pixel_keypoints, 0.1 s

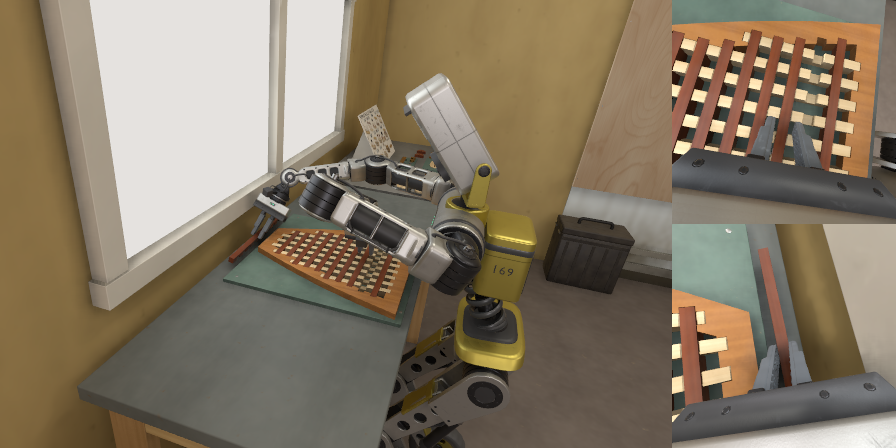R -254 31 1379, -50 87 -2, -87 -49 8, 15. L 92 78 1306, 8 59 80, 95 20 -24, 25. Base. Camera 670, 8 -90 -42

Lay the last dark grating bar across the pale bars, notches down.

R447452486431504486426499485 L524496467533536468518531468 B500500500
